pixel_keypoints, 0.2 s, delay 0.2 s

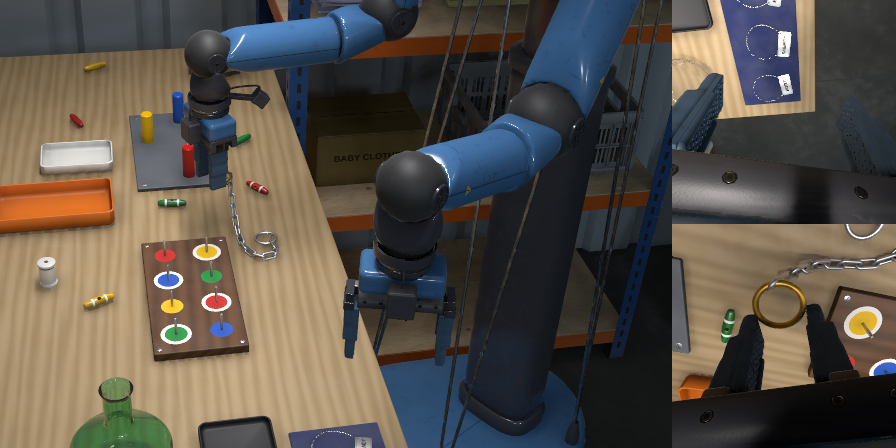R -210 -82 1855, -5 82 57, 56 49 -67, 37. L 69 143 1289, -5 82 57, 100 8 -3, 94. Base. Camera 1099, 5 -82 -57

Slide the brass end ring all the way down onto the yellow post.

R359295537360382530362390542 L566559500 B500500500
